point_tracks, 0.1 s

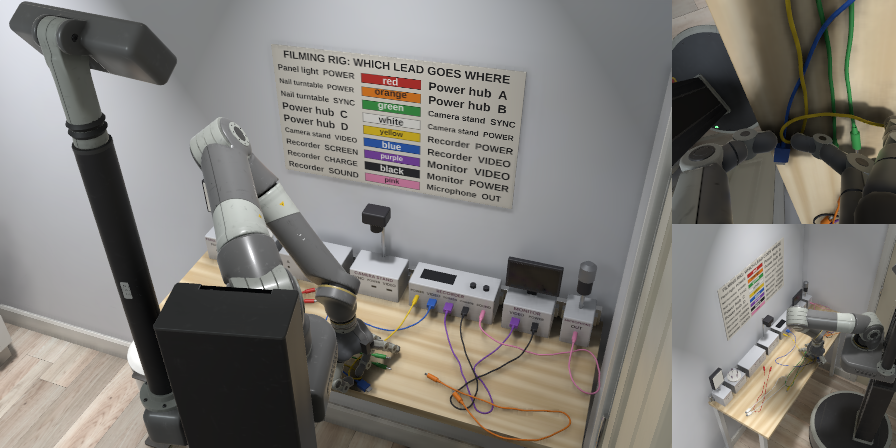R 45 371 1702, 15 82 55, 65 -50 57, 16, tips 0 -21 158, 30 125 157, 0 18 160, -30 125 157. Base. Camera 1312, -6 -81 -59
0: (346.8, 341.6, 1.636)
1: (349.0, 382.6, 1.692)
2: (358.4, 373.3, 1.712)
3: (0.000, -0.021, 0.158)
4: (0.030, 0.125, 0.157)
5: (0.000, 0.018, 0.160)
6: (-0.030, 0.125, 0.157)
base: (0.000, 0.000, 0.000)

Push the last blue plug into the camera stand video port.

0: (346.8, 342.9, 1.638)
1: (350.2, 382.6, 1.697)
2: (357.3, 375.6, 1.712)
3: (0.000, -0.016, 0.158)
5: (0.000, 0.013, 0.160)
6: (-0.030, 0.125, 0.156)
